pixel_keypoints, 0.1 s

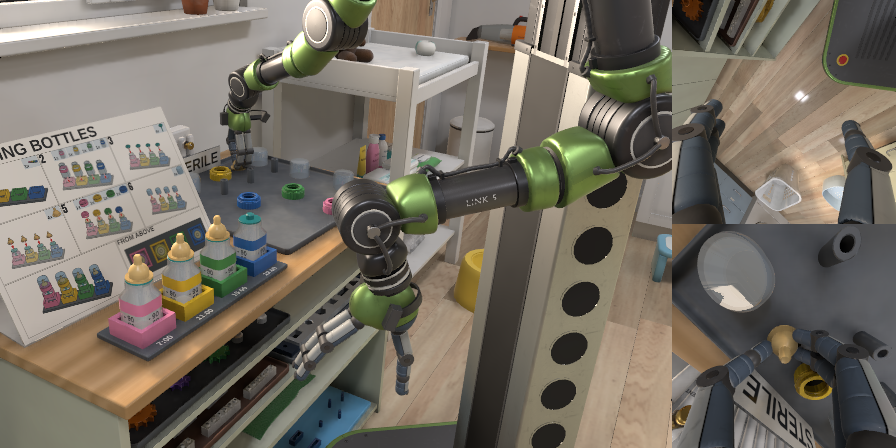R -256 -165 1701, -5 91 41, 51 38 -77, 21, tips 0 -21 145, 12 18 146, -12 18 146. L 24 204 874, -34 87 34, 92 25 29, 126, tips 0 75 145, 12 -74 147, -12 -74 147. Base. Camera 592, 5 -91 -41

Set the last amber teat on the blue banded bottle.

R402323476400389474404393480t500509497i500492498m500492498 L549613500565738500466708500 B500500500
